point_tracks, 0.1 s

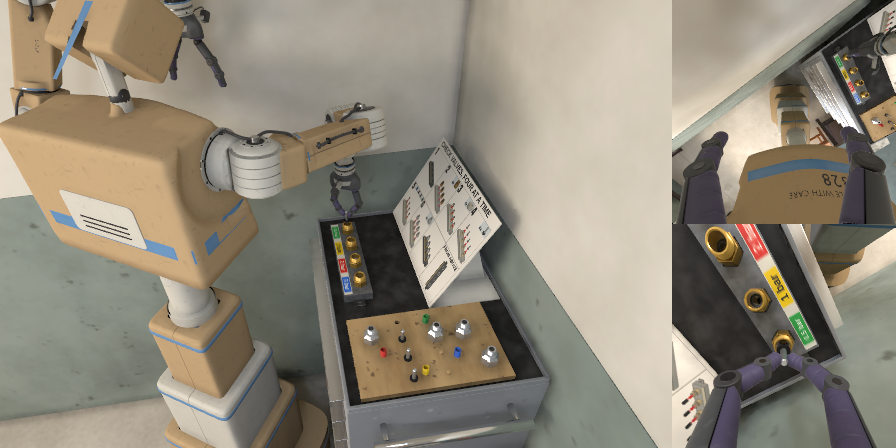R 32 -37 1386, 5 77 63, -91 -23 35, 3, tips 0 -10 146, 0 10 147. L -340 -358 1123, 6 78 63, 91 22 -36, 126, tips 0 75 146, 0 -74 147. Base. Camera 941, -6 -78 -63
0: (344.1, 177.7, 1.310)
1: (349.1, 211.8, 1.381)
2: (342.0, 210.0, 1.390)
3: (0.000, -0.010, 0.146)
4: (0.000, 0.010, 0.147)
10: (183.1, 25.6, 1.048)
11: (220.5, 80.2, 1.097)
12: (172.7, 73.7, 1.149)
13: (0.000, 0.075, 0.146)
14: (0.000, -0.074, 0.147)
base: (0.000, 0.000, 0.000)

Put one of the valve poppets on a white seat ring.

0: (344.0, 179.1, 1.313)
1: (348.5, 212.9, 1.385)
2: (342.5, 211.4, 1.392)
3: (0.000, 0.000, 0.141)
4: (0.000, -0.006, 0.140)
10: (183.1, 25.6, 1.048)
11: (220.4, 80.2, 1.097)
12: (172.7, 73.8, 1.149)
